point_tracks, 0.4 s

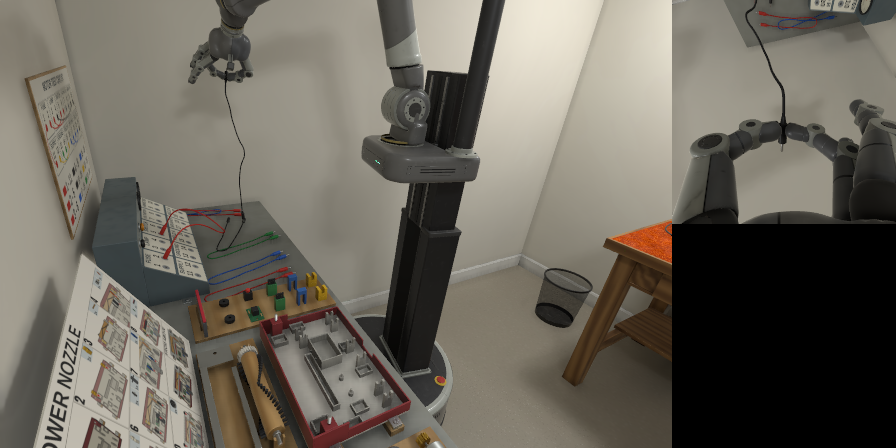R -343 -455 1099, -36 38 85, -93 -8 -36, 4, tips 0 -15 159, 30 94 176, 0 12 161, -30 95 176. Base. Camera 609, 6 -90 -43
0: (228.7, 45.6, 0.997)
1: (228.7, 77.6, 1.104)
2: (220.7, 75.8, 1.095)
3: (0.000, -0.015, 0.159)
4: (0.030, 0.094, 0.176)
5: (0.000, 0.012, 0.161)
6: (-0.030, 0.095, 0.176)
base: (0.000, 0.000, 0.000)

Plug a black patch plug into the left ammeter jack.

0: (228.5, 43.0, 0.994)
1: (228.2, 75.0, 1.101)
2: (221.4, 73.6, 1.094)
3: (0.000, -0.009, 0.155)
4: (0.030, 0.094, 0.177)
5: (0.000, 0.004, 0.156)
6: (-0.030, 0.094, 0.176)
